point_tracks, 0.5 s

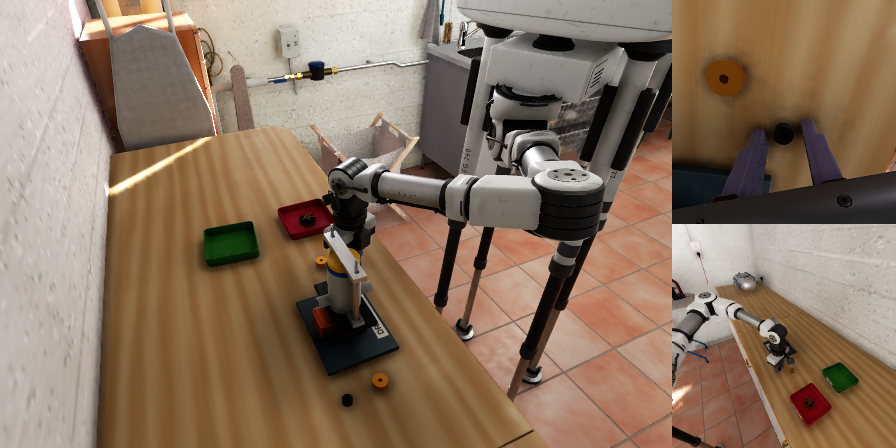R 31 93 916, 2 80 60, 71 -43 56, 33. Base. Camera 1561, -2 -80 -60
0: (348.9, 221.4, 0.844)
1: (340.7, 270.7, 0.901)
2: (357.0, 259.1, 0.930)
base: (0.000, 0.000, 0.000)

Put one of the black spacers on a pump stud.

0: (348.8, 217.4, 0.838)
1: (345.8, 263.7, 0.904)
2: (352.0, 259.3, 0.915)
